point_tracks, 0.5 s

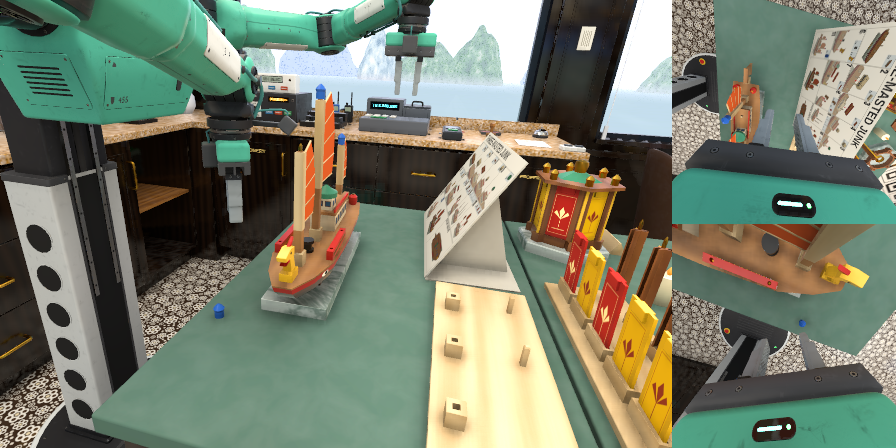R -172 -24 654, -4 93 36, 31 35 -88, 45. L 167 -319 916, -4 93 36, 97 12 -19, 30. Base. Camera 1200, 4 -93 -36
0: (230.0, 137.3, 0.611)
1: (232.4, 203.0, 0.683)
2: (235.2, 215.2, 0.625)
10: (410.8, 32.9, 0.873)
11: (415.8, 89.4, 0.911)
12: (394.6, 88.4, 0.921)
base: (0.000, 0.000, 0.000)

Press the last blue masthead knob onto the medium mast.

0: (213.6, 205.6, 0.600)
1: (217.9, 264.7, 0.672)
2: (219.6, 283.2, 0.615)
10: (410.6, 33.6, 0.873)
11: (415.6, 90.0, 0.912)
12: (394.3, 88.9, 0.921)
